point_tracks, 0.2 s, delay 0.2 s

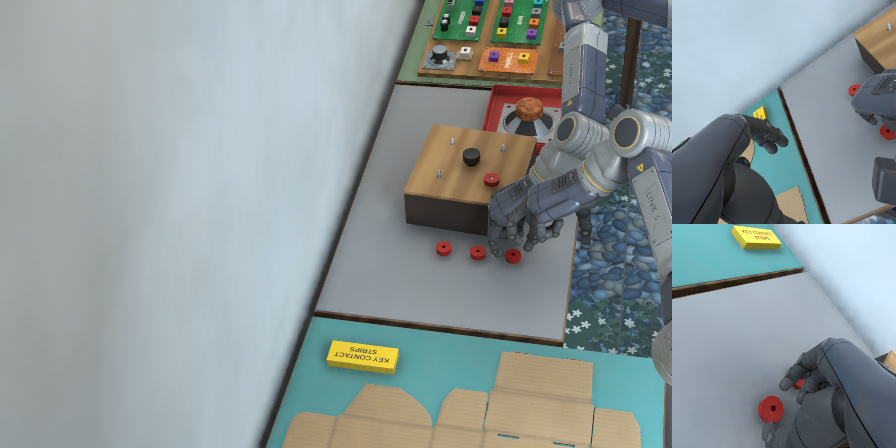R 306 42 1777, 10 73 67, -98 17 -5, 23, tips 15 21 124, 16 73 125, 6 44 74, -10 40 66, -21 39 59. L 327 18 1560, 10 73 67, 98 4 -20, 84, tips 15 3 125, 24 -96 125, 7 -96 125, -10 -40 66, -21 -39 59. Base. Camera 1288, -10 -73 -67
0: (513.2, 194.8, 1.697)
1: (523.9, 244.9, 1.778)
2: (499.8, 249.2, 1.776)
3: (0.015, 0.021, 0.124)
4: (0.016, 0.073, 0.125)
5: (0.006, 0.044, 0.074)
6: (-0.010, 0.040, 0.066)
7: (-0.021, 0.039, 0.059)
10: (554.0, 174.6, 1.479)
11: (585.9, 236.6, 1.550)
12: (516.2, 233.6, 1.570)
13: (0.015, 0.003, 0.125)
14: (0.024, -0.096, 0.125)
15: (0.007, -0.096, 0.125)
16: (-0.010, -0.040, 0.066)
17: (-0.021, -0.039, 0.059)
base: (0.000, 0.000, 0.000)

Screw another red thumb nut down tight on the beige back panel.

0: (513.0, 200.9, 1.706)
1: (523.7, 250.3, 1.788)
2: (499.7, 254.6, 1.786)
3: (0.014, 0.020, 0.124)
4: (0.015, 0.073, 0.125)
10: (553.9, 174.6, 1.479)
11: (585.9, 236.5, 1.550)
12: (516.0, 233.5, 1.570)
13: (0.015, 0.003, 0.124)
16: (-0.010, -0.040, 0.067)
17: (-0.021, -0.039, 0.060)
